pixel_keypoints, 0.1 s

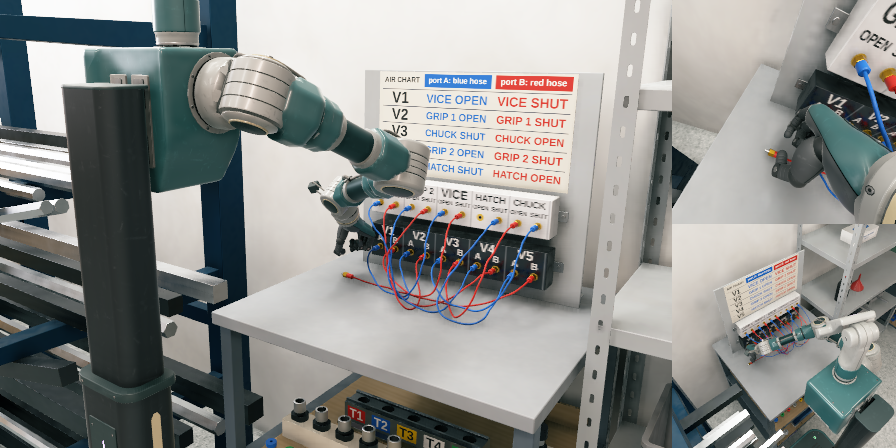R 29 79 1642, -21 88 43, 69 -18 70, 12, tips 17 28 106, 17 66 108, 6 44 74, -10 40 66, -21 39 60. Base. Camera 562, 0 -97 -26

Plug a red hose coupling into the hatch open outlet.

R529486490515550490523546491t499499501i500500499m500500500r500500500l500500500 B500500500
